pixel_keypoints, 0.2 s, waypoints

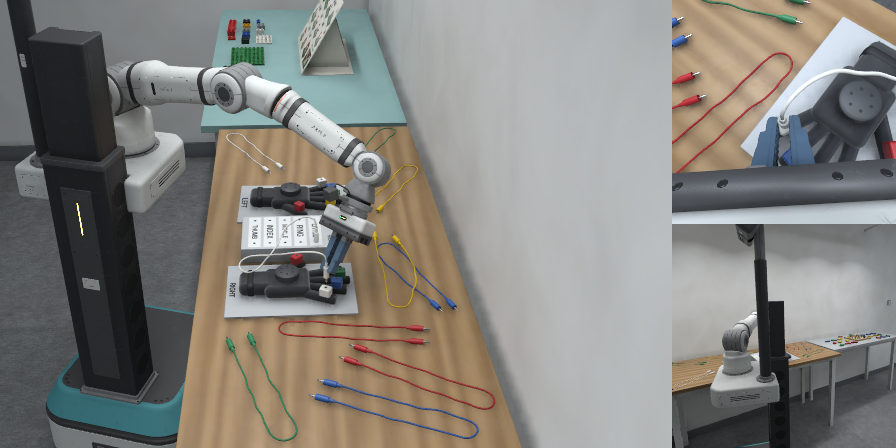R -14 90 1725, -40 91 6, -72 -35 60, 10. Base. Camera 1051, 1 -86 -51

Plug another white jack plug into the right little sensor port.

R514489502495569504488563501 B500500500
